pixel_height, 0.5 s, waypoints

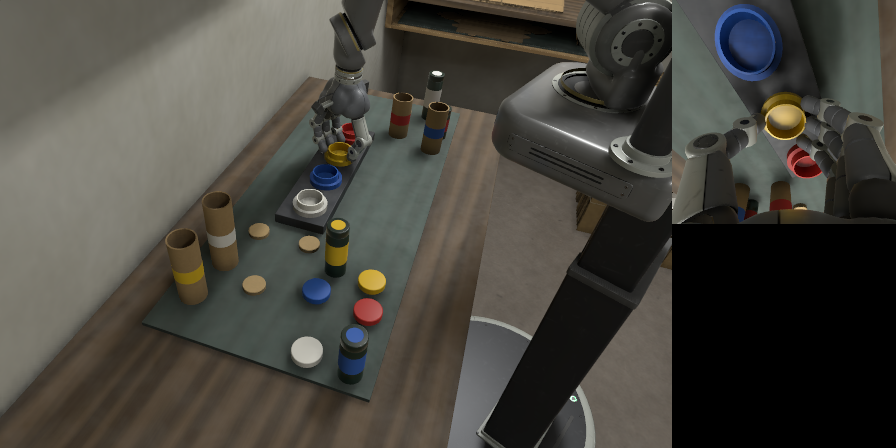R 45 653 1004, -3 100 3, -70 -4 72, 52, tips 0 -37 175, 30 30 177, 0 38 178, -30 30 177. Base. Camera 720, 3 67 74, 100 -5 0

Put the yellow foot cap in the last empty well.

R340145067500500500518t500487500i500514501m500511500r500514501 B500500499
